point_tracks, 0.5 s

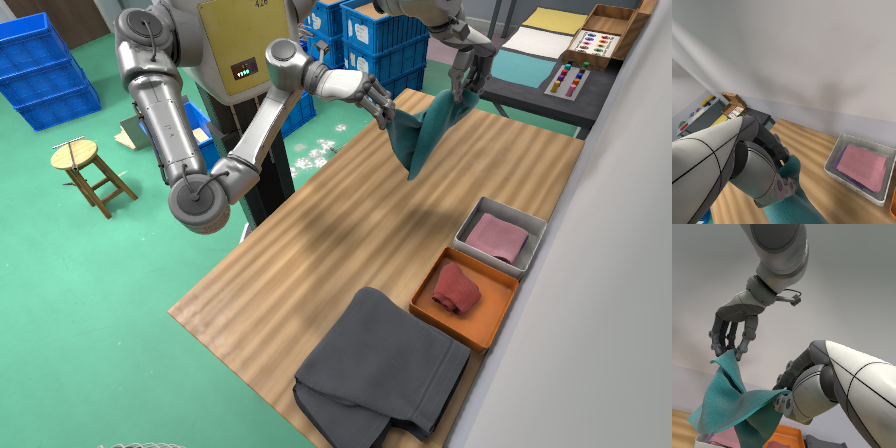R 104 -228 719, 71 50 49, 51 12 -85, 0, tips 18 44 133, 25 59 135, 7 60 134, -11 56 132. L 270 -271 717, 7 68 73, -91 34 -24, 15, tips 16 -35 134, 25 -66 135, 6 -66 135, -11 -66 131. Base. Camera 1601, -7 -63 -78
0: (344.9, 73.0, 0.659)
1: (381.7, 114.7, 0.727)
2: (387.7, 113.3, 0.710)
3: (0.018, 0.044, 0.133)
4: (0.025, 0.059, 0.135)
5: (0.007, 0.060, 0.134)
6: (-0.011, 0.056, 0.132)
10: (477.8, 31.0, 0.629)
11: (457.3, 95.5, 0.713)
12: (471.0, 91.3, 0.721)
13: (0.016, -0.035, 0.134)
14: (0.025, -0.066, 0.135)
15: (0.006, -0.066, 0.135)
16: (-0.011, -0.066, 0.131)
base: (0.000, 0.000, 0.000)

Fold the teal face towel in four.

0: (346.0, 66.7, 0.646)
1: (380.9, 112.6, 0.715)
2: (387.6, 110.4, 0.698)
3: (0.018, 0.057, 0.128)
4: (0.023, 0.049, 0.131)
5: (0.006, 0.057, 0.133)
6: (-0.011, 0.055, 0.132)
10: (475.7, 32.2, 0.633)
11: (452.6, 97.8, 0.714)
12: (475.2, 91.8, 0.723)
13: (0.015, -0.026, 0.134)
14: (0.025, -0.075, 0.136)
15: (0.006, -0.076, 0.135)
16: (-0.011, -0.077, 0.131)
